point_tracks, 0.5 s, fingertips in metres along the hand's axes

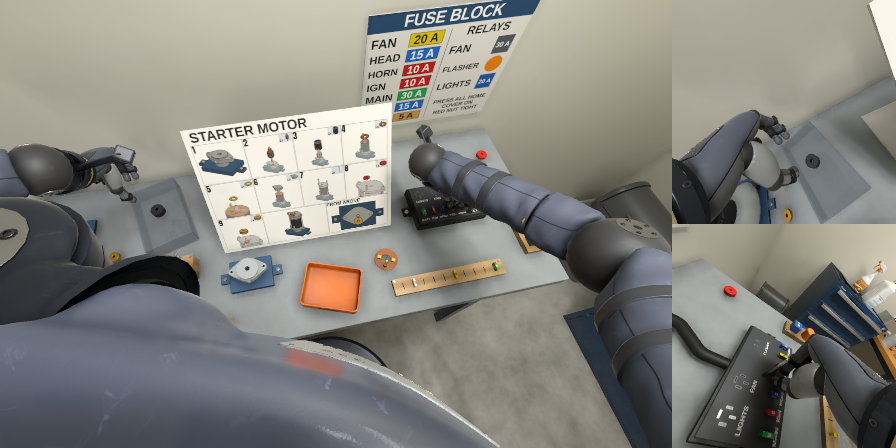R 292 -53 760, 7 45 89, 99 -10 -3, 0, tips 14 39 125, 17 51 125, 6 44 72, -10 41 64, -21 39 58. L -440 -80 655, 0 45 89, 32 85 -43, 44, tips 15 -17 124, 23 -77 125, 6 -76 125, -10 -40 66, -21 -39 60. Base. Head 23 63. Camera 708, 0 -45 -89
0: (467.7, 172.8, 0.654)
1: (448.5, 202.1, 0.761)
2: (456.6, 201.2, 0.760)
3 thumb: (0.014, 0.039, 0.125)
4 index: (0.017, 0.051, 0.125)
5 middle: (0.006, 0.044, 0.072)
6 ring: (-0.010, 0.041, 0.064)
7 little: (-0.021, 0.039, 0.058)
10: (89.3, 147.7, 0.548)
11: (130.0, 197.5, 0.641)
12: (129.0, 173.8, 0.669)
13 thumb: (0.015, -0.017, 0.124)
14 index: (0.023, -0.077, 0.125)
15 middle: (0.006, -0.076, 0.125)
16 ring: (-0.010, -0.040, 0.066)
17 little: (-0.021, -0.039, 0.060)
base: (0.000, 0.000, 0.000)
head: (0.398, 1.099)

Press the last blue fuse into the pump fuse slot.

0: (466.4, 175.0, 0.660)
1: (447.4, 203.9, 0.767)
2: (455.4, 203.1, 0.766)
3 thumb: (0.015, 0.051, 0.122)
4 index: (0.019, 0.042, 0.122)
5 middle: (0.006, 0.044, 0.071)
6 ring: (-0.010, 0.041, 0.062)
7 little: (-0.021, 0.040, 0.057)
10: (89.6, 147.7, 0.549)
11: (130.2, 197.5, 0.642)
12: (129.2, 173.7, 0.669)
15 middle: (0.006, -0.075, 0.125)
16 ring: (-0.010, -0.040, 0.067)
head: (0.397, 1.099)
